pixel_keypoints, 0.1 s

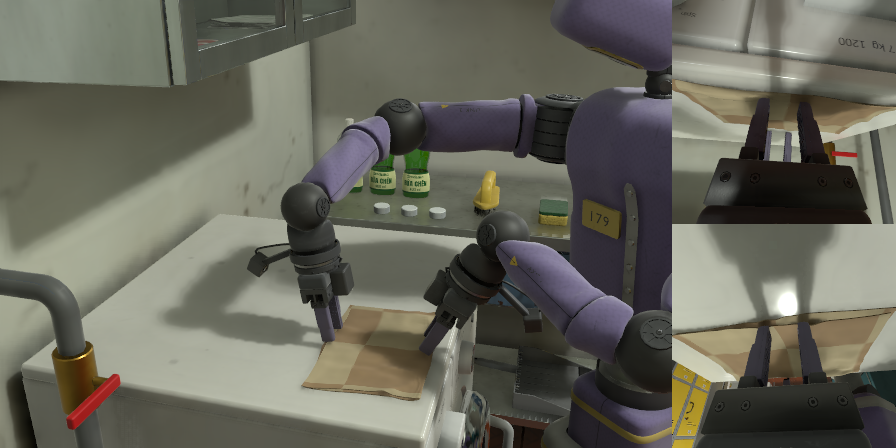R -6 143 961, 19 93 31, 30 -35 89, 25. L 128 154 926, -43 78 46, -29 36 -89, 26. Camera 1358, -2 -93 -37

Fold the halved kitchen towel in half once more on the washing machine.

R479543504490672504500648504 L639580503
